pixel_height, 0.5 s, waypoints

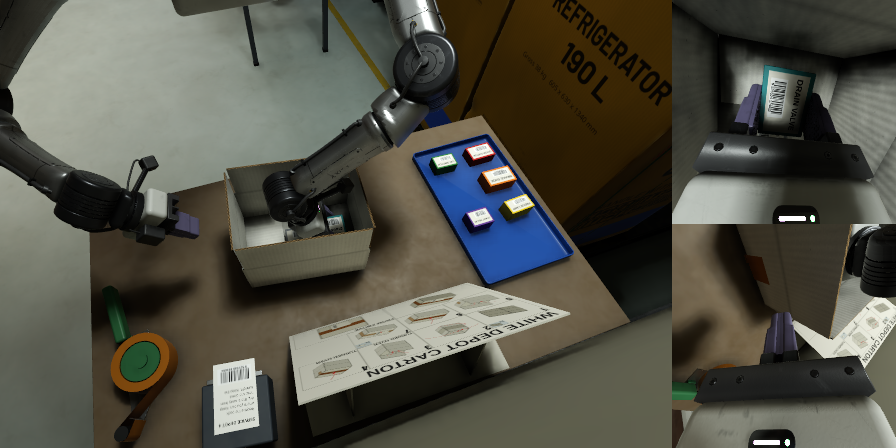R -262 622 338, 66 74 13, 73 -67 15, 0. L -5 740 406, 46 88 10, 21 1 -98, 50. Base. Camera 808, 2 87 49, 100 -2 0

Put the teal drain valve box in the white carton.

R190227186500500500500 L326232043499499500514 B500500500
